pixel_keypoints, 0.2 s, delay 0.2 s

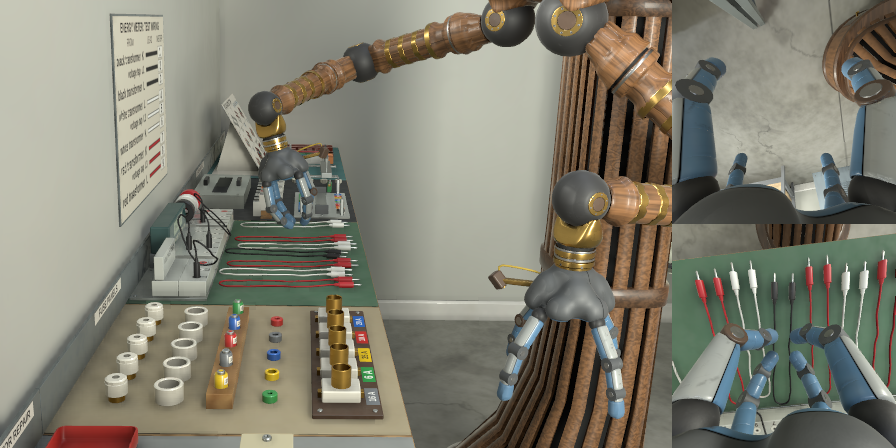R -97 -13 1943, 26 94 22, -73 34 -59, 32, tips 0 -26 179, 26 0 179, 0 26 179, -26 0 179. L 348 235 1212, -3 97 26, -47 -24 85, 195, tips 0 110 179, 110 0 179, 0 -110 179, -110 0 179. Base. Camera 576, 3 -97 -25

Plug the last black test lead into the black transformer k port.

R458435511483493511466508510t500500500i500500500m500500500r500500500 L730616500 B500500500
